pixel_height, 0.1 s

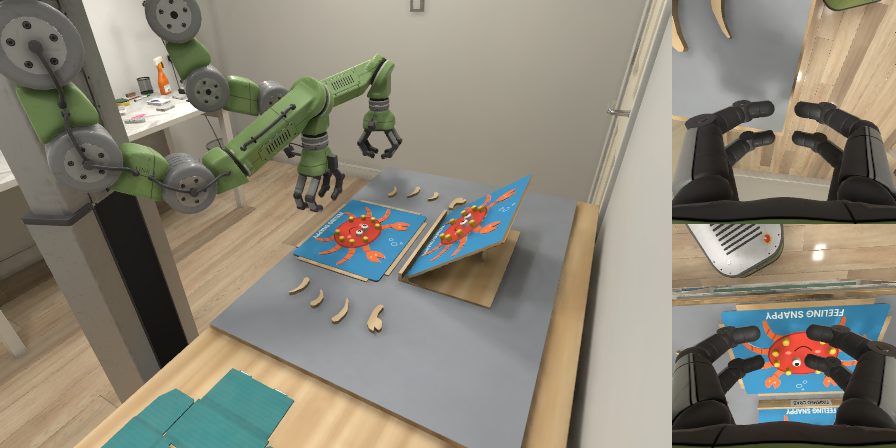R -66 483 872, 0 100 0, 54 0 84, 45, tips 19 -31 131, 18 30 130, -18 30 130, -18 -30 130. L 104 505 1197, 1 100 0, -93 1 37, 19, tips 18 17 131, 18 -17 131, -18 -17 130, -18 17 130. Base. Camera 580, -3 53 85, 100 6 0

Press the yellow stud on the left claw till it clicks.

done
